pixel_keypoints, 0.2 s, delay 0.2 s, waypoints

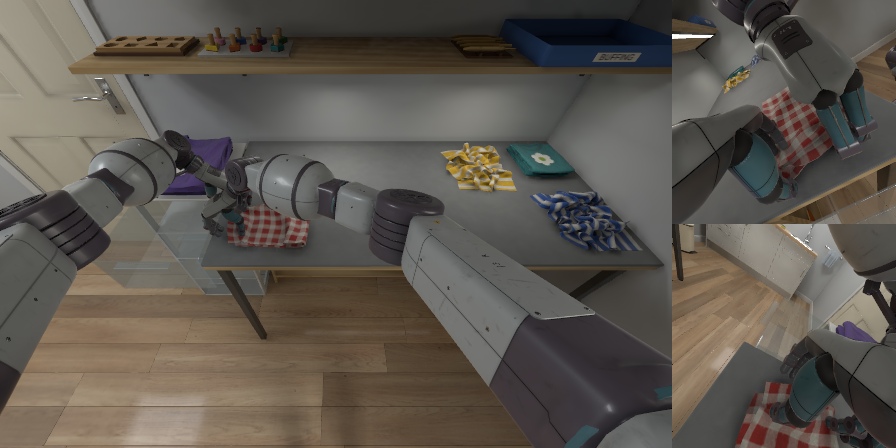R -345 23 857, 3 66 75, -100 -4 7, 53, tips 21 21 153, 30 95 155, 6 95 154. L -364 -62 934, 4 67 74, -100 4 2, 54, tips 21 -21 153, 30 -95 155, 6 -95 155. Base. Head 0 49. Camera 1495, 0 -66 -75

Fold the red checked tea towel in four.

R382476516407515514382513514t500500500i500500500m500500500 L385437512386477511409476511t500500500i500500500m500500500 B500500500 E499500
